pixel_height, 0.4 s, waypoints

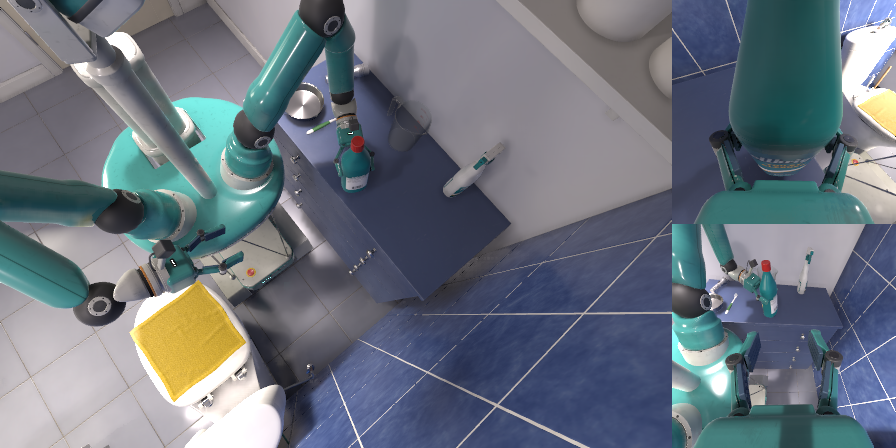R -168 673 142, 77 35 53, 60 -14 -79, 62. L 132 887 413, 22 34 -91, -98 9 -20, 82. Camera 1028, 8 96 27, 100 -8 0

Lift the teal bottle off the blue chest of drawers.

R248250328492493549500 L370217147498516482491
